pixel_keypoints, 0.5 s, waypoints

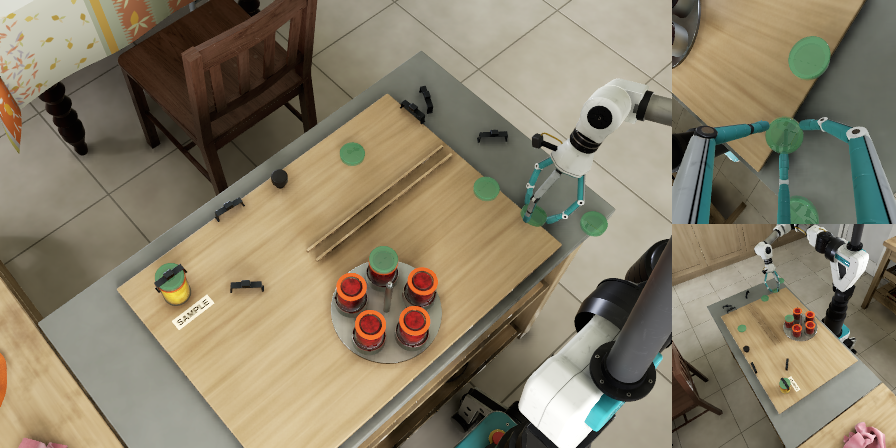R 435 -24 1651, -28 67 69, 69 -35 63, 52, tips 0 -32 198, 29 16 199, -29 17 199. Base. Camera 1461, 0 -48 -88

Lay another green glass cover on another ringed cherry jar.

R705438458674504466689488460t500512497i483490495m517490496 B500500500
